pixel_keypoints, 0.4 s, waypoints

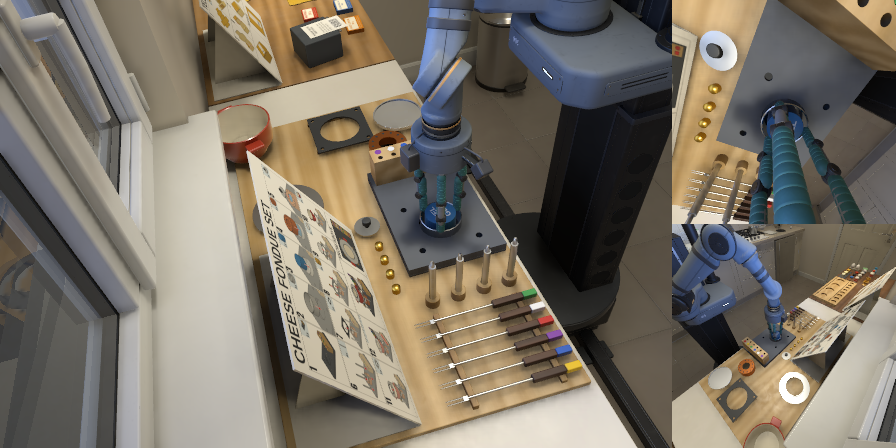R 199 -25 1076, 13 67 73, 10 -74 66, 57. Base. Camera 1662, -13 -67 -73

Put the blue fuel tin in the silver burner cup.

R603409500603506495602453505
